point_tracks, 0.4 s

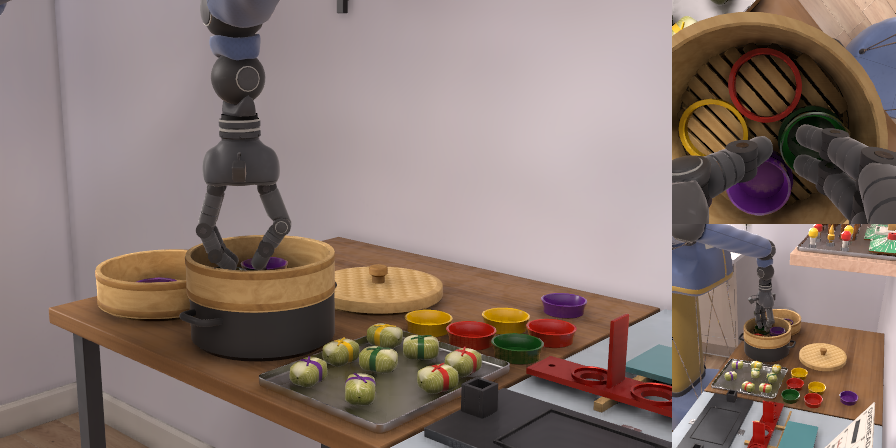R -136 49 1357, 1 98 22, -100 1 0, 20, tips 0 -22 177, 15 21 178, -15 21 178. Base. Camera 471, -1 -98 -22
0: (240.5, 176.1, 1.331)
1: (256.8, 255.7, 1.357)
2: (229.6, 256.0, 1.357)
3: (0.000, -0.022, 0.177)
4: (0.015, 0.021, 0.178)
5: (-0.015, 0.021, 0.178)
base: (0.000, 0.000, 0.000)

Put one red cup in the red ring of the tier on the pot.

0: (289.7, 145.4, 1.319)
1: (306.3, 226.2, 1.347)
2: (276.2, 226.8, 1.345)
3: (0.000, -0.024, 0.177)
4: (0.015, 0.023, 0.178)
5: (-0.015, 0.023, 0.178)
